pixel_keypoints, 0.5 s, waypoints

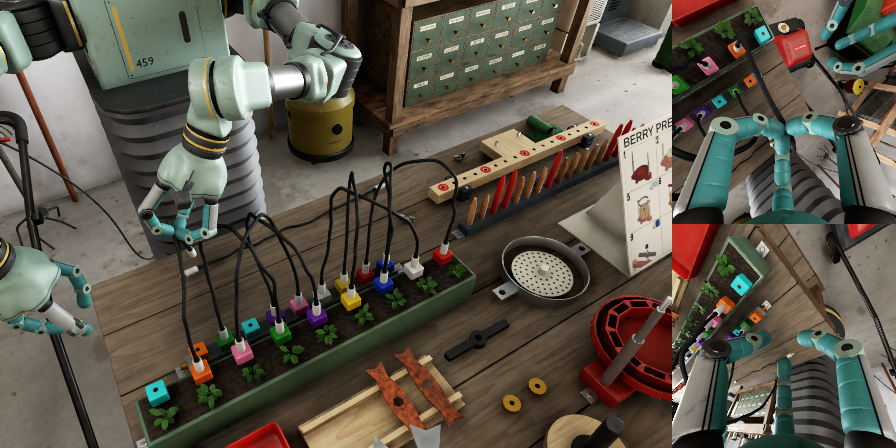R -374 134 697, 21 57 80, -75 -43 50, 36, tips 0 -26 146, 23 13 147, -23 13 146. L -242 17 733, -40 80 45, -75 -1 -66, 3, tips 0 11 133, 6 -5 131, -7 -7 133. Base. Camera 802, 0 -72 -70

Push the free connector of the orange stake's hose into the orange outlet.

R157507615221577612207550603t500500500i500500500m500500500 L351417490324521491334516492t500493496i494505494m509507493 B500500500
